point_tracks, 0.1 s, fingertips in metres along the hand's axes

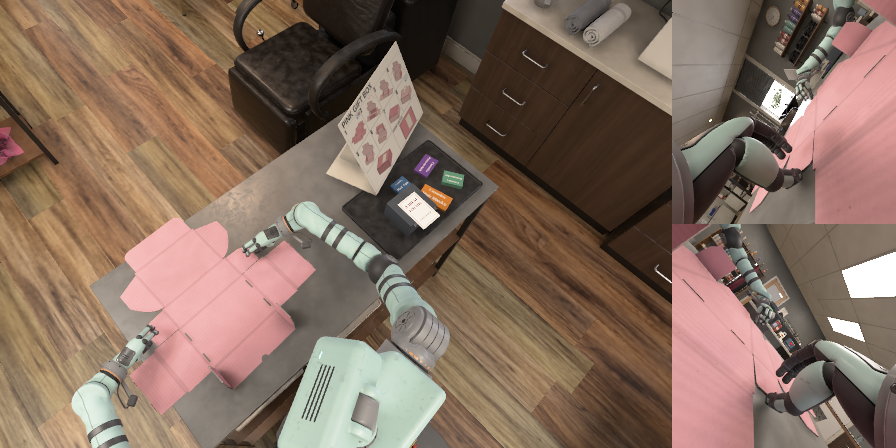R -256 86 1332, -59 53 61, -66 11 -74, 23, tips 12 22 104, 17 58 105, 3 58 105. L -510 317 1199, 13 -12 98, -43 89 16, 23, tips 12 -22 104, 18 -58 105, 3 -58 105. Base. Camera 1252, 4 -46 -89
0: (271.6, 231.0, 1.259)
1: (257.6, 250.0, 1.348)
2: (246.2, 252.2, 1.316)
3 thumb: (0.012, 0.022, 0.104)
4 index: (0.017, 0.058, 0.105)
5 middle: (0.003, 0.058, 0.105)
10: (124.5, 355.8, 1.081)
11: (147.9, 344.1, 1.203)
12: (153.6, 331.0, 1.196)
13 thumb: (0.012, -0.022, 0.104)
14 index: (0.018, -0.058, 0.105)
15 middle: (0.003, -0.058, 0.105)
base: (0.000, 0.000, 0.000)

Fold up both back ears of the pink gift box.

0: (269.4, 233.0, 1.258)
1: (255.8, 251.9, 1.347)
2: (243.8, 254.2, 1.314)
3 thumb: (0.013, 0.019, 0.104)
10: (127.7, 353.4, 1.085)
11: (150.7, 342.3, 1.207)
12: (156.5, 328.8, 1.200)
13 thumb: (0.013, -0.021, 0.105)
15 middle: (0.004, -0.058, 0.105)
